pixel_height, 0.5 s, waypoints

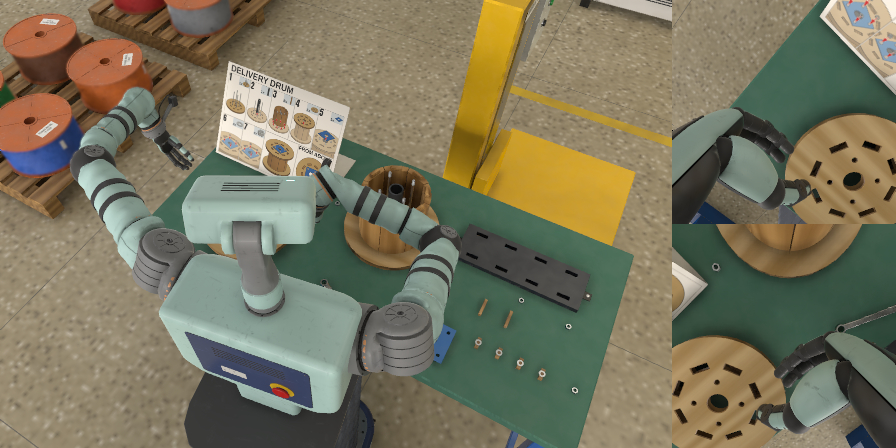R -119 1101 819, -75 50 43, 44 86 -26, 31, tips 13 18 104, 18 61 105, 4 61 105. L -427 1104 992, 75 50 -43, 43 -87 -25, 30, tips 13 -18 104, 18 -61 105, 3 -61 105. Base. Camera 1289, -1 82 57, 100 1 0

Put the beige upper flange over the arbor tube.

R296236061500500500499t500500500i500499500 L201191060500500500501t500500500i500500500m500500500 B500500500
